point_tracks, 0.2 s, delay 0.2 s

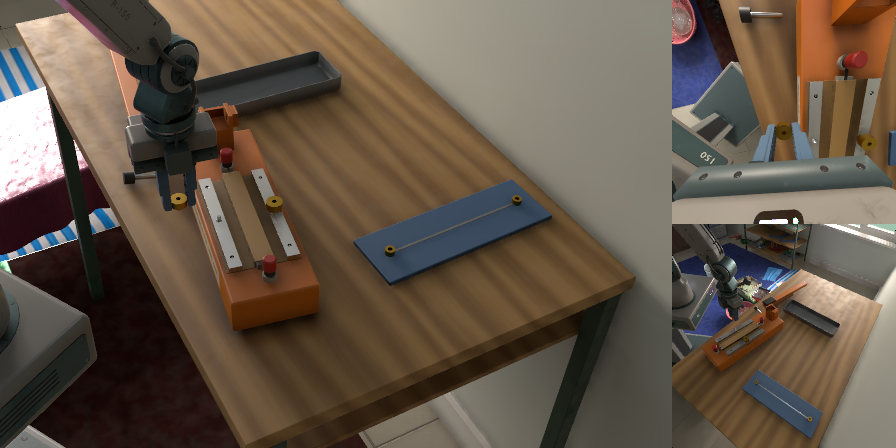R -218 -36 1229, -3 73 68, 93 -22 28, 22. Base. Camera 909, 4 -74 -68
0: (169.3, 127.0, 1.148)
1: (162.3, 200.1, 1.223)
2: (192.3, 193.7, 1.235)
base: (0.000, 0.000, 0.000)

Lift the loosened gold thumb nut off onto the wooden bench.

0: (155.9, 150.9, 1.181)
1: (157.8, 215.7, 1.265)
2: (171.0, 218.8, 1.261)
